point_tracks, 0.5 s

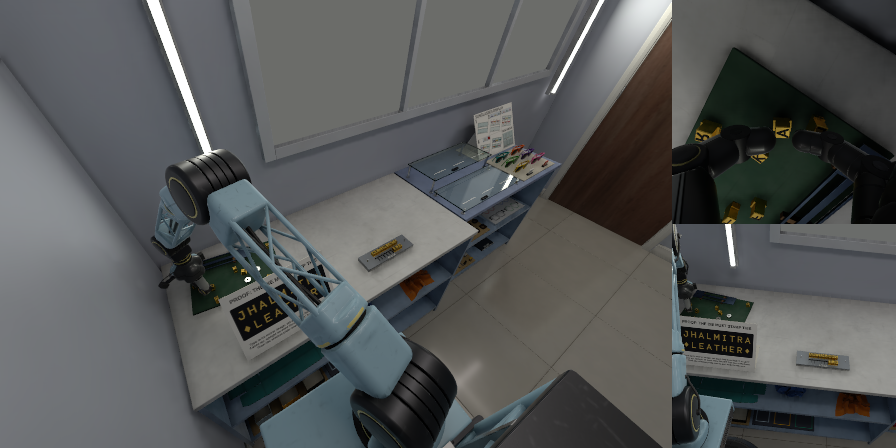R -530 248 1036, -3 71 70, -83 -41 38, 15, tips 0 -20 158, 30 125 157, 0 18 160, -30 125 157. Base. Camera 1731, 0 -72 -69
0: (187.8, 268.4, 0.952)
1: (201.7, 289.0, 1.029)
2: (195.9, 284.5, 1.042)
3: (0.000, -0.020, 0.158)
4: (0.030, 0.125, 0.157)
5: (0.000, 0.018, 0.160)
6: (-0.030, 0.125, 0.157)
base: (0.000, 0.000, 0.000)

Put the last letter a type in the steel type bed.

0: (188.7, 269.7, 0.957)
1: (201.6, 289.4, 1.036)
2: (197.4, 286.2, 1.046)
3: (0.000, -0.015, 0.156)
4: (0.030, 0.123, 0.159)
5: (0.000, 0.011, 0.157)
6: (-0.030, 0.122, 0.159)
